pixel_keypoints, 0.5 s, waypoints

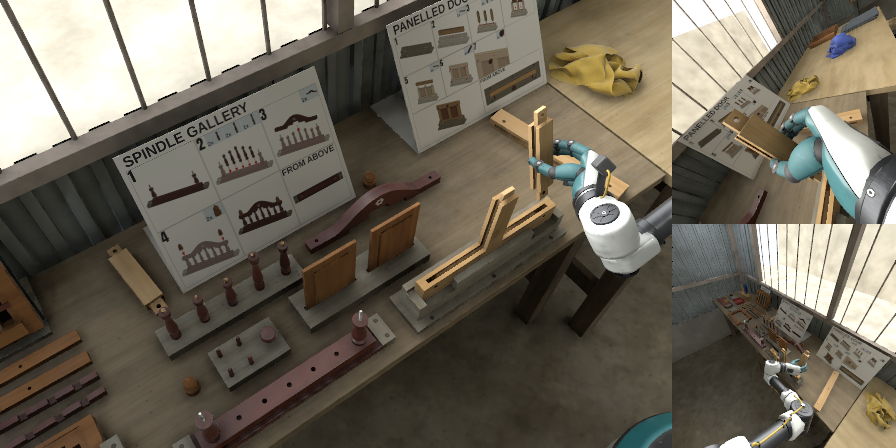R 386 -127 1115, -62 -35 70, 75 -53 40, 33, tips 16 22 124, 23 70 126, 6 70 125, -10 43 56, -22 42 50. Base. Camera 1051, 0 -58 -82

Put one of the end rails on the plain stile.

R767436501701417506713404501t501522494i499488497m499489496r500499500l501499500 B500500500
